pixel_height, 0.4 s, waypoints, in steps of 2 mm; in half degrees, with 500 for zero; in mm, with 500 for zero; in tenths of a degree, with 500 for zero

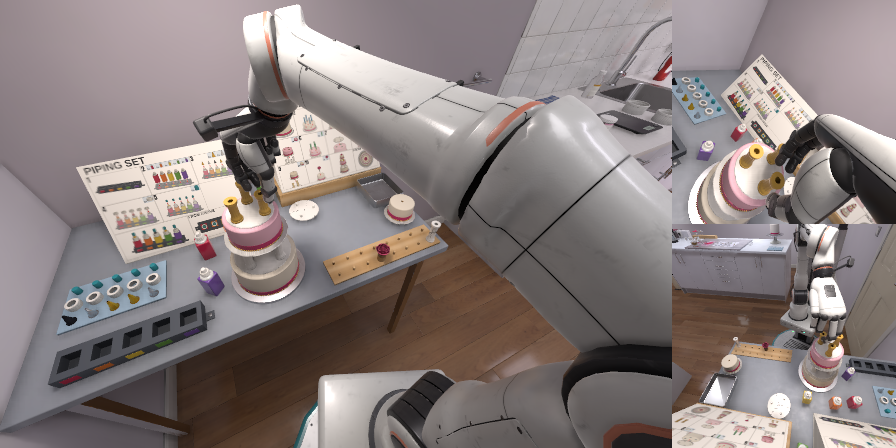R -164 337 435, 2 100 1, -70 1 72, 43, tips 22 34 176, 34 99 178, 9 99 178, -14 57 90, -31 57 81. Base. Camera 1459, 0 72 70, 100 0 0

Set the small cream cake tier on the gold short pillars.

R286172569500488501514t500490500i500510500m501510500r500500504l501500503 B500500500
